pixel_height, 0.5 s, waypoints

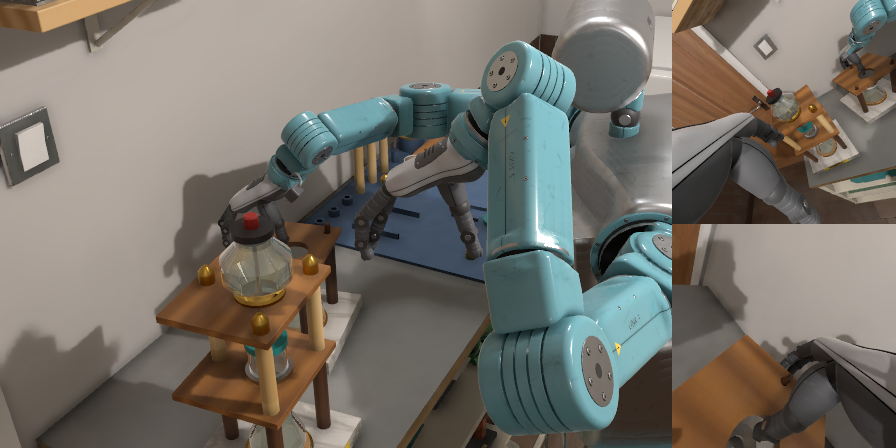R -173 706 1172, 1 100 -2, -95 1 30, 81, tips 15 -2 125, 24 94 126, 6 94 125. L 69 477 776, 0 100 0, 99 0 -16, 96, tips 15 12 123, 21 -106 124, 4 -106 125. Base. Camera 878, -3 50 87, 100 6 0

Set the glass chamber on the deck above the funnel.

R264213220500499500491t500504500i500496500m500495500
